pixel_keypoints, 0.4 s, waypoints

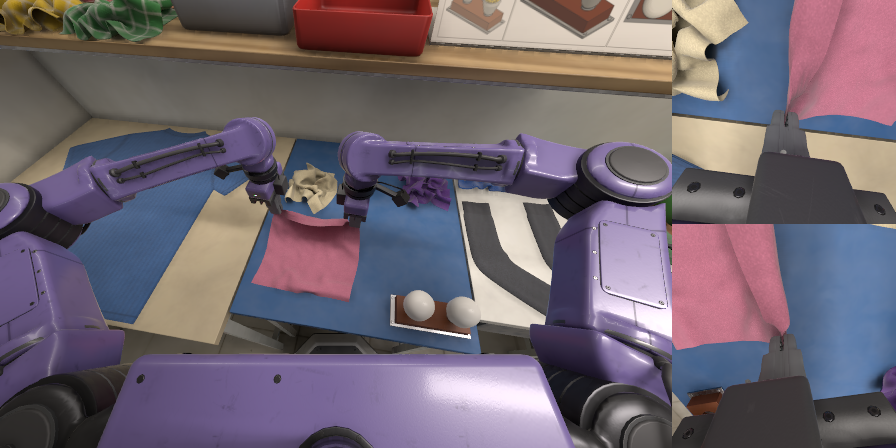R 49 -7 569, 1 54 84, 19 -83 53, 2. L -159 -43 592, 0 54 84, -20 83 -53, 2. Base. Head 0 57. Camera 564, 0 -54 -84

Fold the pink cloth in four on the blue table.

R524433555519487542521473548 L434414553443469541446457547 B500500501 E501500
